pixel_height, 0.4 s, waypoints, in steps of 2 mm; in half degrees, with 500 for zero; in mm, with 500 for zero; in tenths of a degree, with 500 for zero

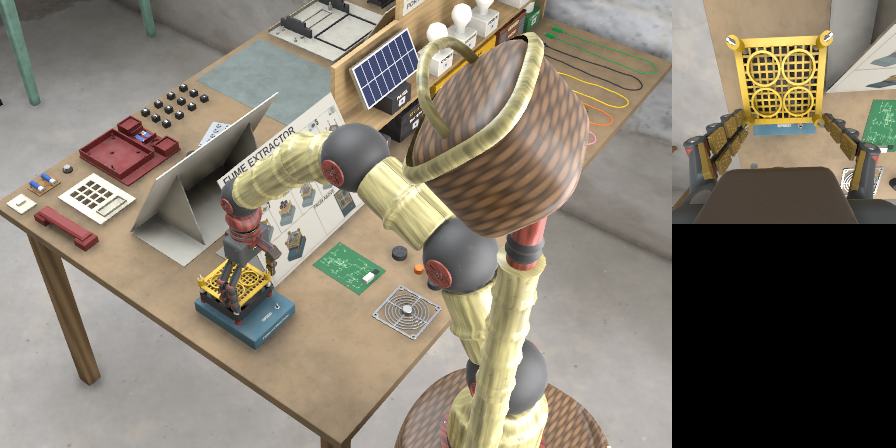R -190 1419 1234, 0 100 0, 61 0 79, 116. Base. Camera 2323, 0 70 71, 100 0 0

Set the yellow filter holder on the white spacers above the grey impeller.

R251289450500500500514 B500500500
